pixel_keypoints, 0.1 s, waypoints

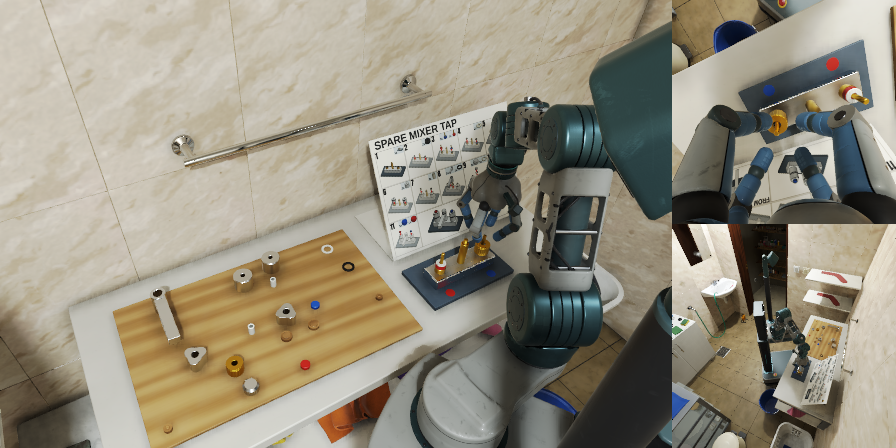R 339 9 1175, -2 74 67, -79 -42 44, 45, tips 0 -32 158, 32 0 157, 0 32 157, -33 0 157. Base. Camera 916, 2 -74 -67

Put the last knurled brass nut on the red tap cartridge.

R647443472650518472621497475t500499500i501500499m500501500r500500500 B501500500
